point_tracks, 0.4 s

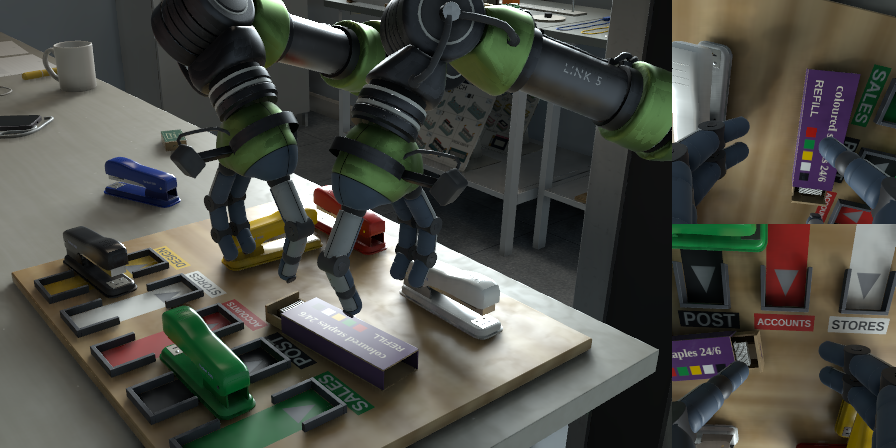R -74 30 775, 1 92 40, -70 -28 66, 57, tips 0 -38 145, 12 36 146, -12 36 146. L 41 54 719, 5 90 43, -72 33 -61, 57, tips 0 38 145, 12 -36 147, -12 -37 147. Camera 1160, -1 -92 -40
0: (255.0, 136.6, 0.728)
1: (286.6, 265.2, 0.750)
2: (236.8, 241.4, 0.801)
3: (0.000, -0.038, 0.145)
4: (0.012, 0.036, 0.146)
5: (-0.012, 0.036, 0.146)
10: (376.3, 160.1, 0.667)
11: (350.4, 298.7, 0.695)
12: (407.4, 266.7, 0.742)
13: (0.000, 0.038, 0.145)
14: (0.012, -0.036, 0.147)
15: (-0.012, -0.037, 0.147)

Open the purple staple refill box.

0: (256.4, 146.9, 0.733)
1: (287.7, 274.2, 0.755)
2: (238.2, 250.0, 0.806)
4: (0.012, 0.037, 0.146)
5: (-0.012, 0.037, 0.146)
10: (375.2, 169.3, 0.670)
11: (349.2, 306.9, 0.699)
12: (406.6, 274.1, 0.746)
14: (0.012, -0.037, 0.147)
